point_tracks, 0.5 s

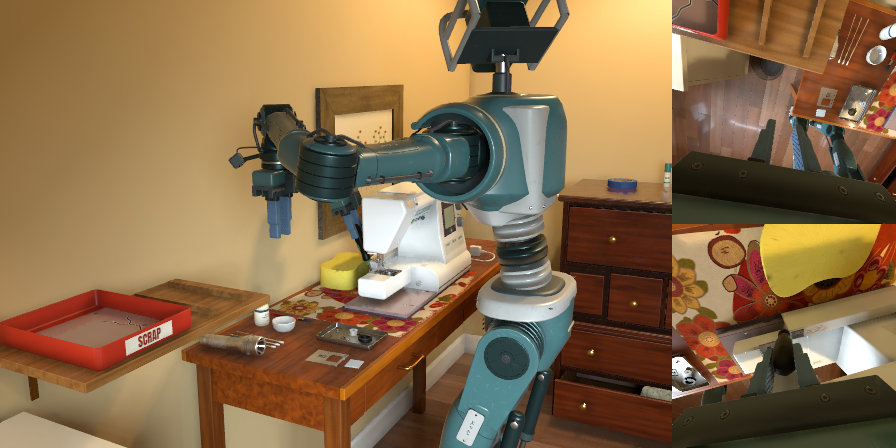R 60 24 1962, 34 92 19, 43 -33 84, 25. L -107 12 1318, 1 98 22, 48 -20 85, 24. Base. Camera 1382, -2 -98 -21
0: (341.8, 192.5, 1.939)
1: (352.7, 234.2, 1.943)
2: (359.1, 228.8, 1.981)
10: (277.3, 167.1, 1.292)
11: (285.5, 226.7, 1.337)
12: (272.8, 231.4, 1.299)
base: (0.000, 0.000, 0.000)

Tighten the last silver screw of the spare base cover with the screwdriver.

0: (342.4, 193.8, 1.939)
1: (355.7, 233.7, 1.953)
2: (357.4, 231.6, 1.971)
10: (277.5, 167.3, 1.292)
11: (285.7, 226.8, 1.337)
12: (272.9, 231.6, 1.299)
